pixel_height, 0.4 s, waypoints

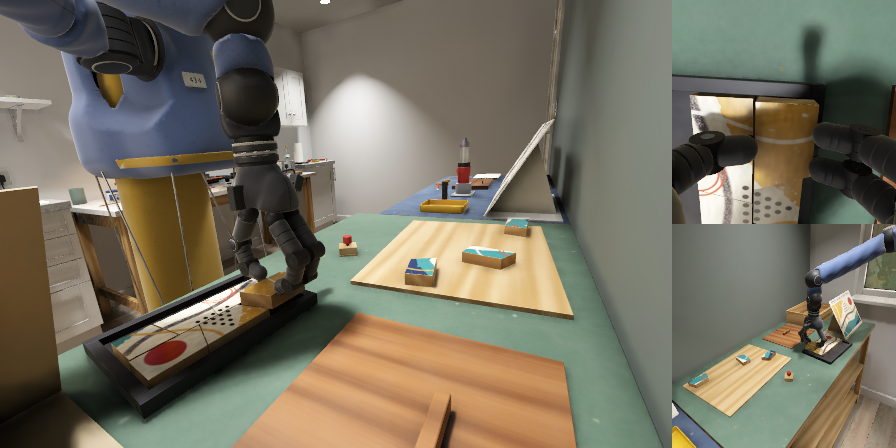R -107 193 426, 1 100 -1, 80 -1 -61, 42, tips 0 -33 159, 15 32 161, -15 32 161. Camera 242, -2 25 97, 100 7 0

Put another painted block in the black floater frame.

R271286044500500500485t500507497i500494498m500494498
